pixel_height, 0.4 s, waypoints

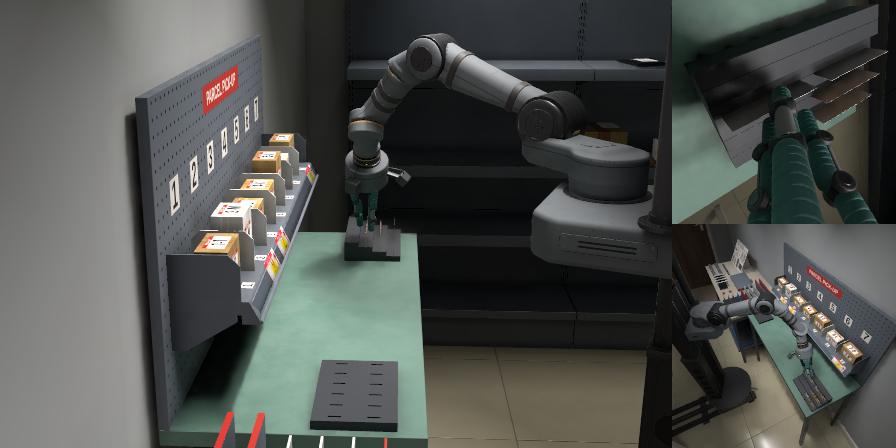R 73 621 2102, 3 88 47, -45 -41 80, 22. Camera 706, 0 29 96, 100 1 0

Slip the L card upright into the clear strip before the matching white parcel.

R366227068500501500500
